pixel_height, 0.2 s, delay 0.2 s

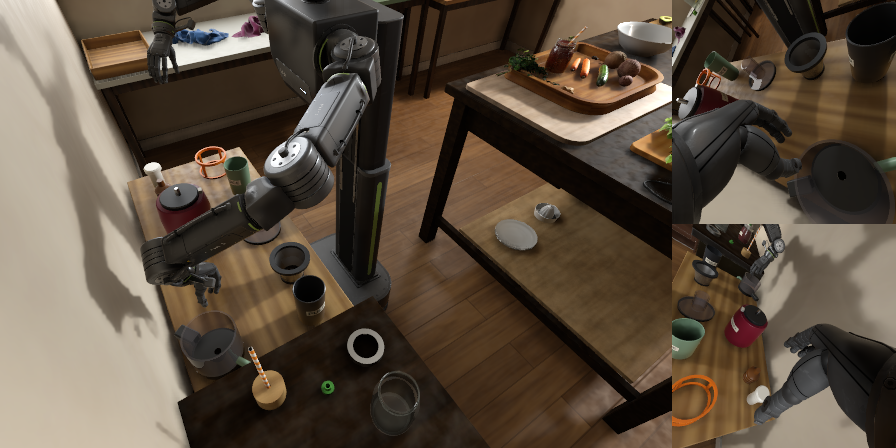R -524 520 1132, -1 99 -15, -7 -15 -99, 81, tips 13 -10 103, 18 89 104, 3 90 105, -11 90 102, -24 88 86. L -286 714 443, -3 97 -24, -15 -25 -96, 30, tips 13 -18 104, 20 -60 105, 5 -60 106, -8 -33 56, -18 -33 50. Base. Camera 887, 0 73 68, 100 0 0

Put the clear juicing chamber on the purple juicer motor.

R169075368501500500500t500500500i500500500r500500500l500500500 L208298168501500500499t500499501m500500500r500500500l500500500 B500501500
